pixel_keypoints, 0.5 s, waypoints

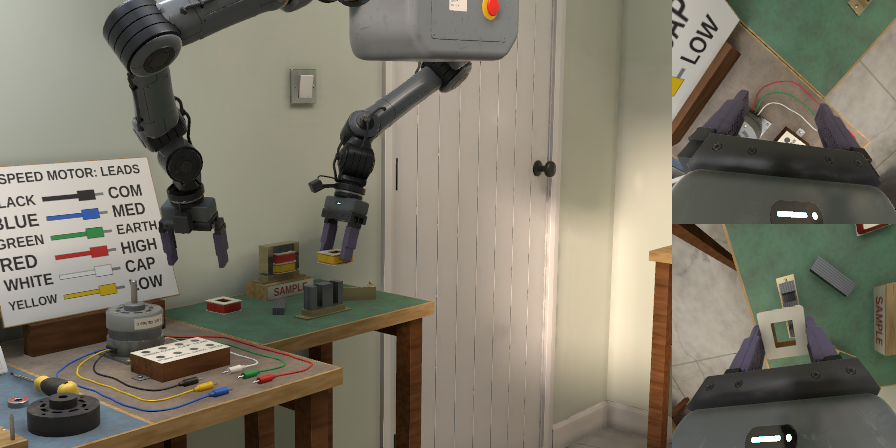R 0 65 2139, -22 97 -6, -68 -11 73, 56. L -267 66 1892, 9 88 46, 97 3 -25, 94. Base. Camera 507, 0 -99 -14

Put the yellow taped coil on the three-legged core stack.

R499485502497567503476561499 L352467500 B500500500
